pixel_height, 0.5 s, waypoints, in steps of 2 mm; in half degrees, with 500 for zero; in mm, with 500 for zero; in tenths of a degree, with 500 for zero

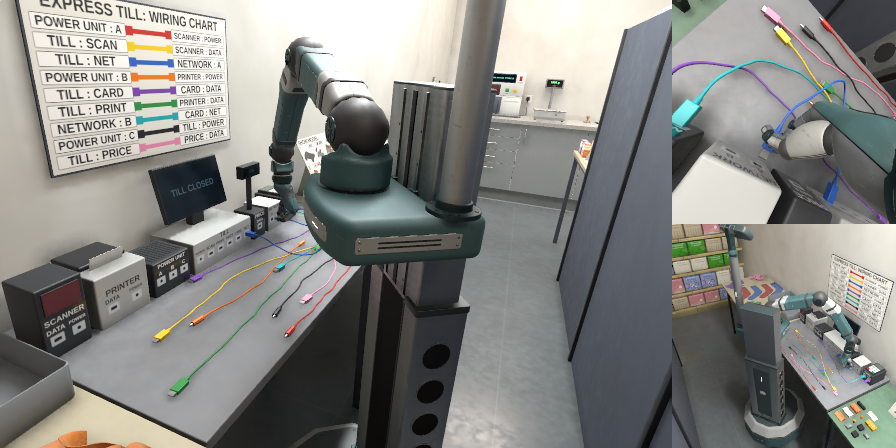R -171 494 1303, -48 84 24, 70 54 -47, 0, tips 50 54 111, 20 46 119, 5 37 70. Base. Camera 1343, 2 36 93, 100 -5 0

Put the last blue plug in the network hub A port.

R273220422500500500500t495501501i500499499m500501500 B500500500
